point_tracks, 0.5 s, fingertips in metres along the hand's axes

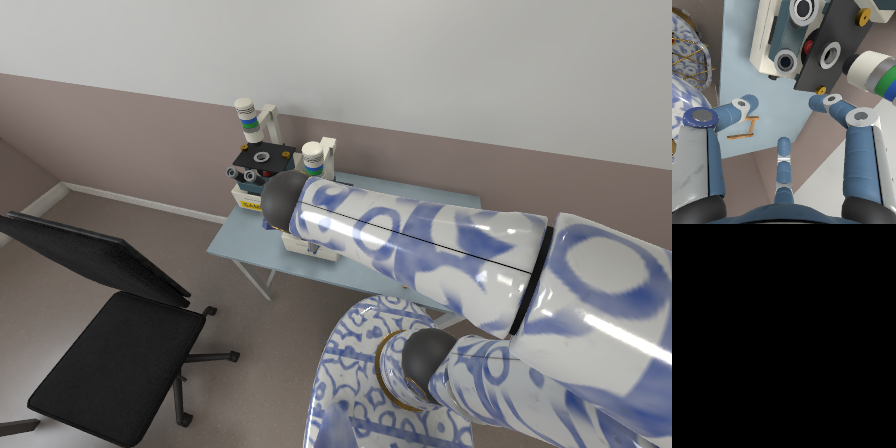R -18 -2 513, 13 9 99, 38 -92 4, 65, tips 0 -41 147, 35 20 147, -35 20 147. Base. Camera 718, 0 -56 -83
0: (315.9, 215.4, 0.395)
1: (320.1, 239.2, 0.512)
2: (334.2, 204.8, 0.515)
3 thumb: (0.000, -0.041, 0.147)
4 index: (0.035, 0.020, 0.147)
5 middle: (-0.035, 0.020, 0.147)
base: (0.000, 0.000, 0.000)

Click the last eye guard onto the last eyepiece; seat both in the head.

0: (343.9, 210.6, 0.364)
1: (341.7, 237.7, 0.481)
2: (357.1, 200.0, 0.484)
3 thumb: (0.000, -0.042, 0.147)
4 index: (0.036, 0.021, 0.147)
5 middle: (-0.036, 0.021, 0.146)
